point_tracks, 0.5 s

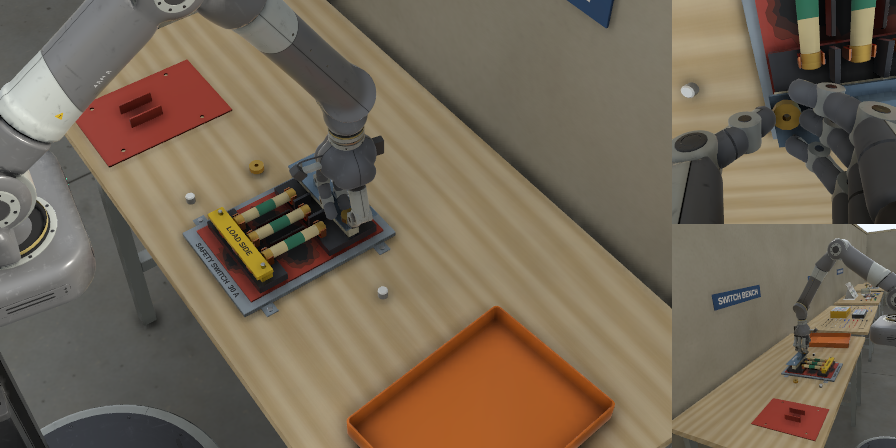R 24 -25 1795, 4 66 75, -38 -69 62, 22, tips 0 -20 175, 30 13 175, 0 25 179, -30 13 176. Base. Camera 2293, -4 -66 -75
0: (346.6, 161.3, 1.705)
1: (353.3, 217.2, 1.782)
2: (344.1, 201.1, 1.808)
3: (0.000, -0.020, 0.175)
4: (0.030, 0.013, 0.175)
5: (0.000, 0.025, 0.179)
6: (-0.030, 0.013, 0.176)
base: (0.000, 0.000, 0.000)

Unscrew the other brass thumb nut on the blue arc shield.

0: (347.3, 160.9, 1.706)
1: (356.7, 209.4, 1.794)
2: (341.8, 207.4, 1.799)
3: (0.000, -0.017, 0.174)
4: (0.030, 0.013, 0.176)
5: (0.000, 0.021, 0.178)
6: (-0.030, 0.013, 0.175)
